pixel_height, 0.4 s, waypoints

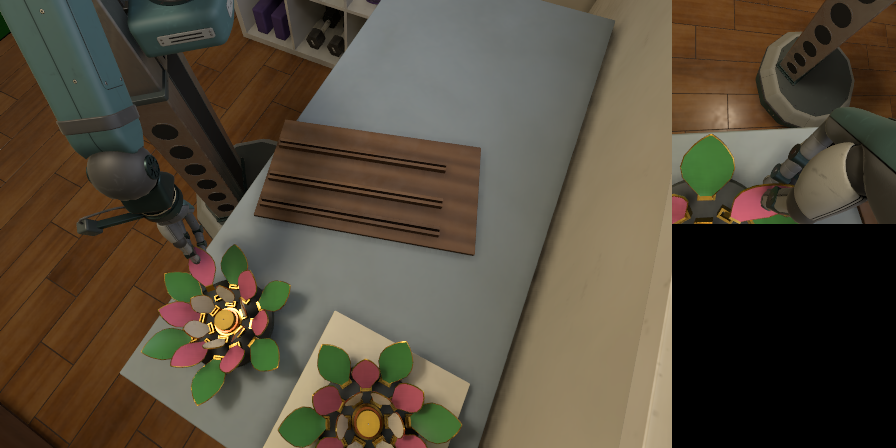R -289 589 191, 18 80 -57, -24 60 76, 0, tips 15 37 125, 21 50 125, 4 55 125. Base. Camera 710, -4 92 39, 100 4 0

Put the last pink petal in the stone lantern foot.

R198259106500500500500t503510497i500499498m500498499 B500500500
